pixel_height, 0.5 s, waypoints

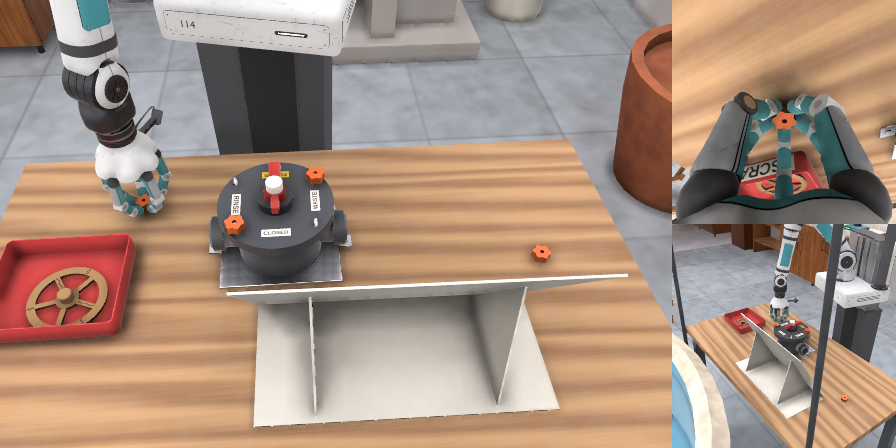R -341 703 651, 0 100 0, 28 0 -96, 21, tips 0 -18 146, 18 -5 146, 12 15 146, -10 15 146, -17 -7 146. Camera 724, 1 76 65, 100 -1 0

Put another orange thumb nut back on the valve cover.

R160176092500403500485t500519488i472508481m481477481r516478481l528511480
